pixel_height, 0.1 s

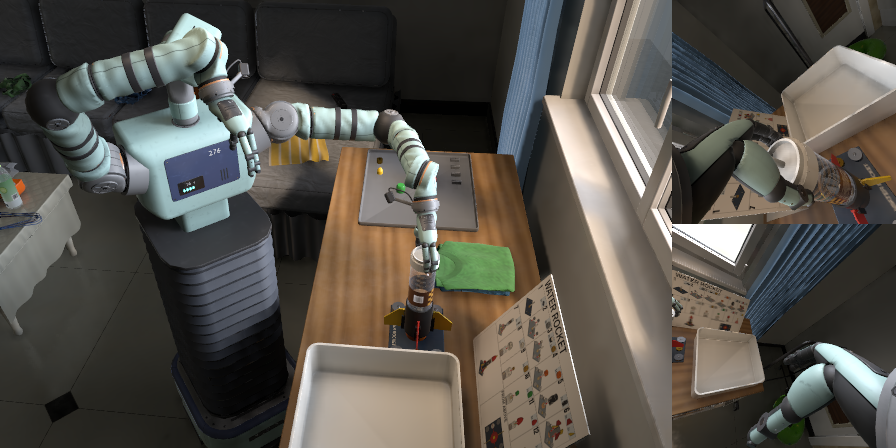R -190 598 934, 0 100 0, 54 0 -84, 81, tips 13 -10 103, 18 89 104, 3 90 105. L 190 951 1023, 0 100 1, -19 -1 98, 64, tips 13 -2 105, 18 -77 105, 4 -78 105. Base. Camera 1242, -1 63 77, 100 2 0

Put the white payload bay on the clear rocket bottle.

R243156644500500500500 L421258287500500498485t501483500i500511500m500505500 B500500500
